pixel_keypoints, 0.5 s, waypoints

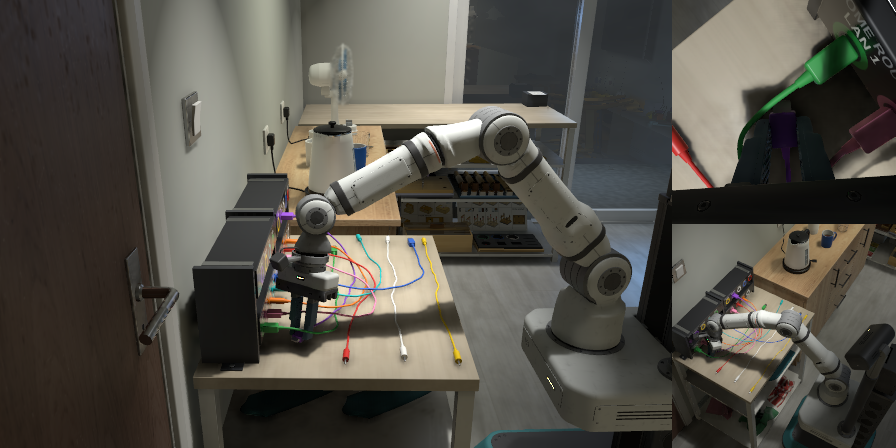R -66 202 1137, -12 98 15, -84 -18 50, 20. Base. Camera 624, -1 -93 -36

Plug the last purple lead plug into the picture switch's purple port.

R476529491470623497462618491
